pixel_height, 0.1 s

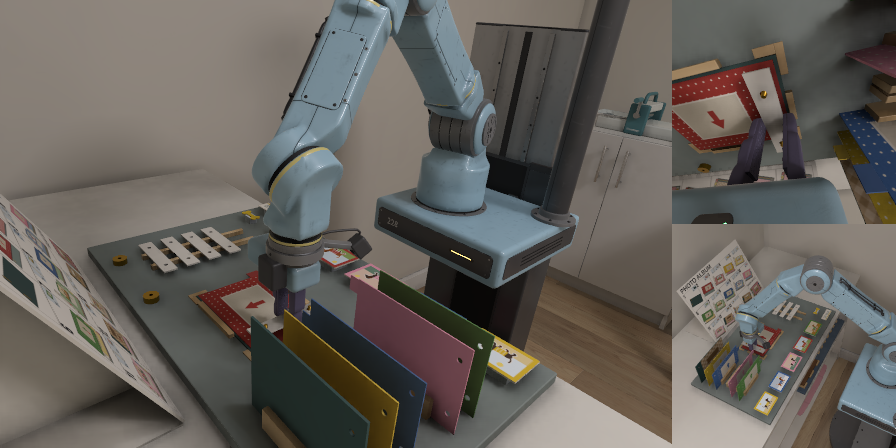R -33 357 495, 0 100 0, 65 0 -76, 21. Base. Camera 410, 3 41 91, 100 -6 0

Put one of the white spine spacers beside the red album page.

R292318047500500500490
